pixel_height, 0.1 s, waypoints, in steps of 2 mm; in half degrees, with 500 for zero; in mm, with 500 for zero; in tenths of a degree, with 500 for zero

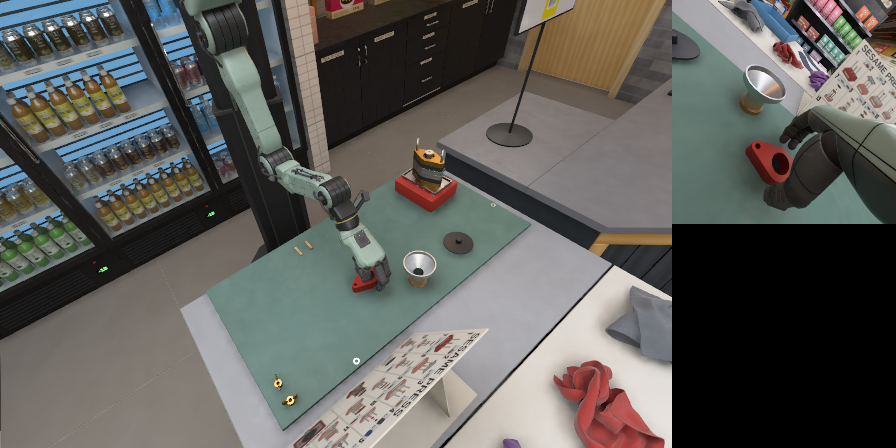R 17 796 559, -6 100 -4, 60 0 -80, 74, tips 19 10 149, 31 103 150, 9 103 150, -13 49 80. Base. Camera 1685, -7 72 69, 100 10 0

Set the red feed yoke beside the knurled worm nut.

R368274440500500501500t500500500i500500500m500499500r500500499 B500500500
